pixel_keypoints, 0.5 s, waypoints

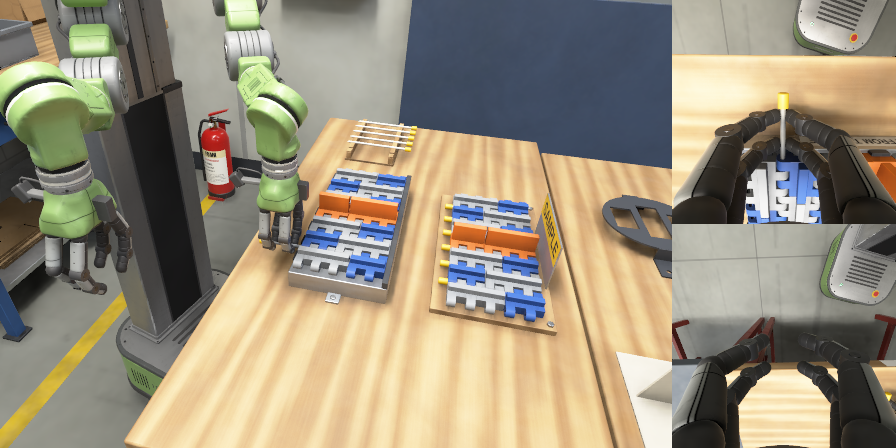R -342 70 684, -3 82 58, 24 -55 80, 31, tips 19 -24 147, 18 24 147, -18 23 147, -18 -24 146. L -99 33 879, -3 81 58, 25 -56 79, 2, tips 19 8 147, 18 -10 147, -18 -10 146, -18 8 147. Base. Camera 1434, 3 -82 -58

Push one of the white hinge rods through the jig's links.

R241467500254587503274555497i500499500m500500500r500501500 L444435494449512499443527489t500508500i500493500m500493500r500507500 B500500500
